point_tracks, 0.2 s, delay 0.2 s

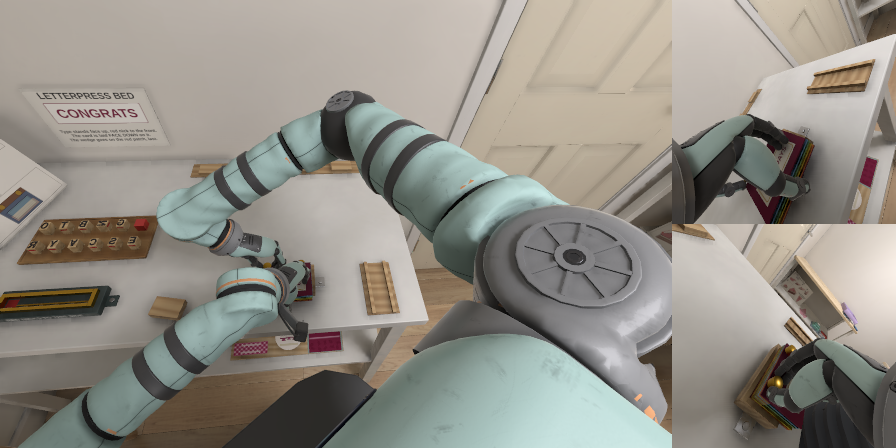R -145 85 622, -5 62 79, 100 -1 7, 15, tips 14 26 103, 18 55 105, 3 53 105. L -80 136 591, -5 60 80, -35 74 -57, 53, tips 13 -7 104, 18 -71 105, 3 -73 105. Base. Head -40 49. Camera 1416, 5 -61 -79
0: (256.1, 229.6, 0.528)
1: (256.6, 264.4, 0.621)
2: (273.8, 264.1, 0.624)
3: (0.014, 0.026, 0.103)
4: (0.018, 0.055, 0.105)
5: (0.003, 0.053, 0.105)
10: (289.9, 262.3, 0.495)
11: (286.2, 309.0, 0.570)
12: (302.1, 276.8, 0.612)
13: (0.013, -0.007, 0.104)
14: (0.018, -0.071, 0.105)
15: (0.003, -0.073, 0.105)
base: (0.000, 0.000, 0.000)
head: (-0.698, 0.850)

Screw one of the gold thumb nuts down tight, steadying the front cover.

0: (256.8, 228.7, 0.529)
1: (262.1, 261.1, 0.626)
2: (269.5, 265.8, 0.620)
3: (0.013, 0.028, 0.104)
4: (0.018, 0.051, 0.105)
5: (0.003, 0.050, 0.105)
10: (290.0, 263.5, 0.502)
11: (285.6, 311.1, 0.574)
12: (301.7, 278.8, 0.618)
14: (0.018, -0.072, 0.105)
15: (0.003, -0.073, 0.108)
head: (-0.697, 0.851)
